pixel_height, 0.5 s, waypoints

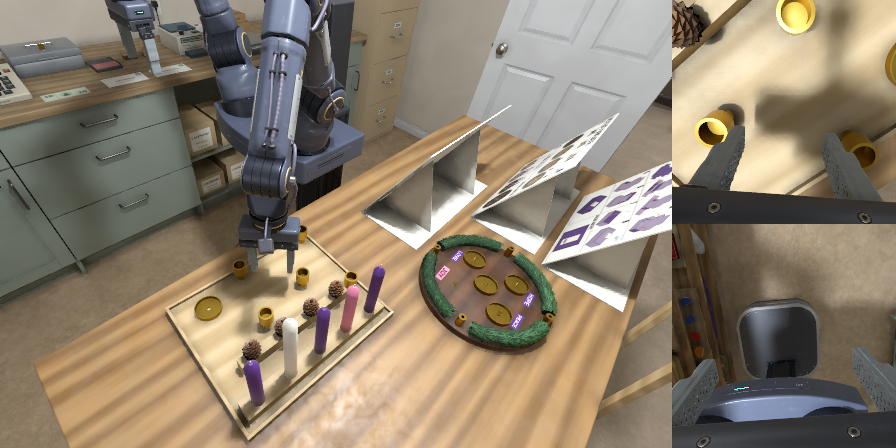R -417 307 817, 0 100 0, -72 0 70, 110. L -86 567 449, 0 100 -5, -100 0 0, 63. Base. Camera 643, 6 69 72, 100 -9 0

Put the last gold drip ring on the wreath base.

R142059336500500500500 L207292063504498500500 B500500500
